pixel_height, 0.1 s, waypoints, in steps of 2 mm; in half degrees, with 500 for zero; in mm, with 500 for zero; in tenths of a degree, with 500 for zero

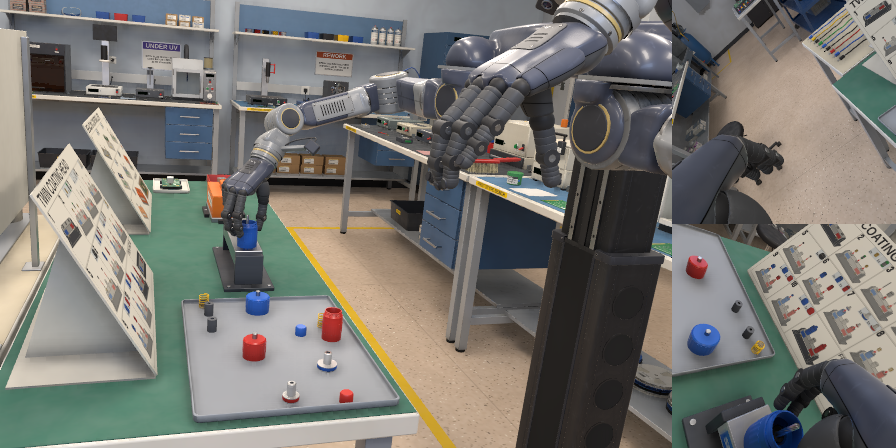R -151 339 1191, 1 100 0, -58 0 -81, 47, tips 15 16 124, 24 78 125, 6 78 126, -10 40 66, -21 39 59. L 155 88 552, 0 100 0, 96 0 27, 96, tips 15 12 123, 21 -106 124, 4 -106 125, -13 -107 122, -28 -104 102. Base. Camera 1314, 2 26 97, 100 -8 0

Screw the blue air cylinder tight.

R247226487501459501501t499500500i500500500m500500500r500501499l500500500 L496172613499500500500 B501499500
